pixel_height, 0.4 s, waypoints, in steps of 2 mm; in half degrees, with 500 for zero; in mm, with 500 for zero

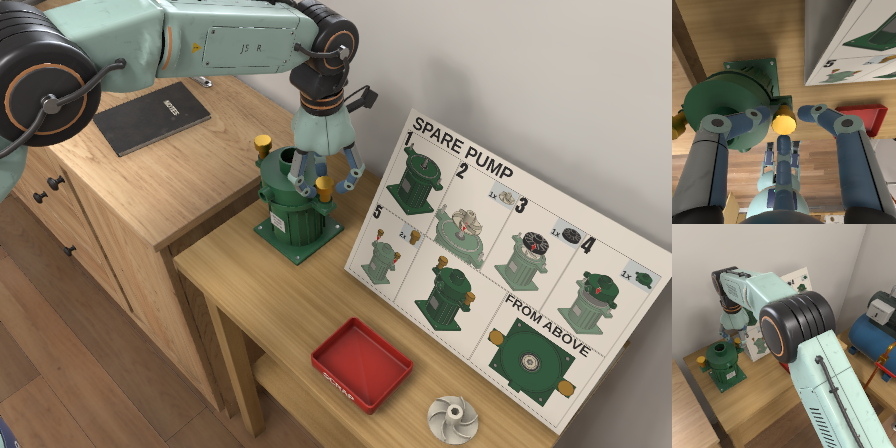R -29 668 675, -1 100 0, 19 0 -98, 37, tips 0 -27 147, 23 13 147, -23 13 147. Camera 1625, -1 75 66, 100 2 0

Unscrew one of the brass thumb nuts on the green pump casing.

R323181478499579499489t500505500i495497500m505498500
